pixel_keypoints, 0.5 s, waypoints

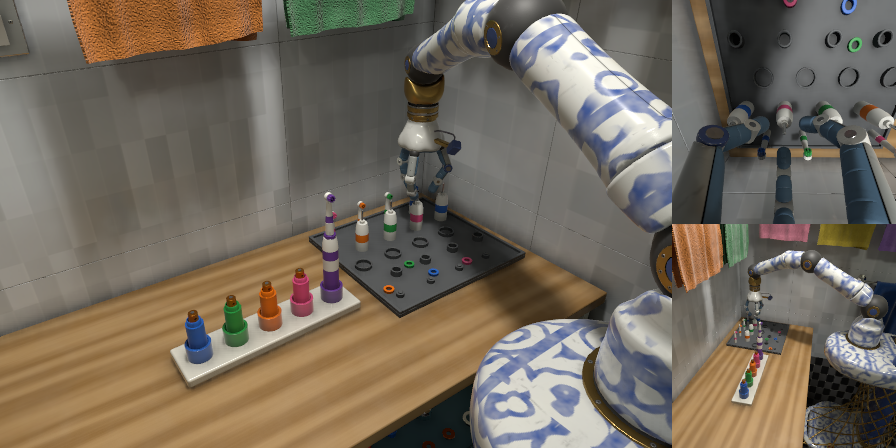R 172 -76 1054, 3 87 49, -100 6 -3, 40, tips 0 -28 147, 25 14 147, -24 14 147. Base. Camera 567, -2 -87 -50

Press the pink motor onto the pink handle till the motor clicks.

R582397525592474523567476523t500500500i500500500m500500500
